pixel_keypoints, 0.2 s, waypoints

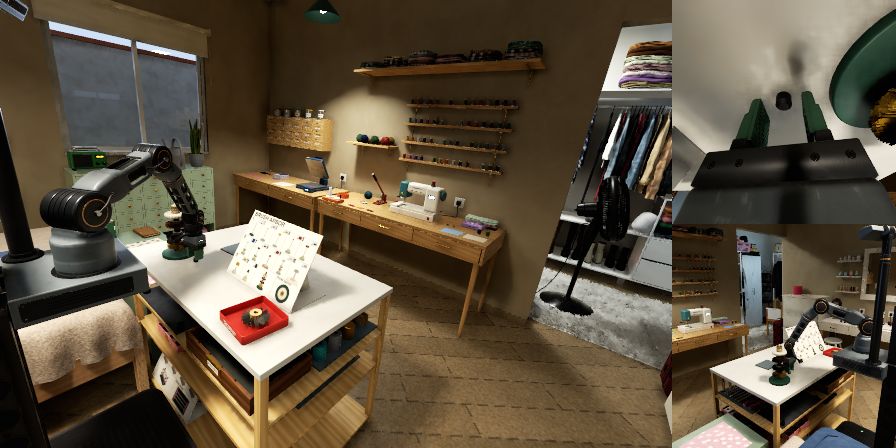R -650 145 1391, -8 95 31, -84 -23 48, 42. Base. Camera 1428, 8 -95 -31

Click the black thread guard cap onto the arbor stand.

R358514503364553503356547503 B500500500
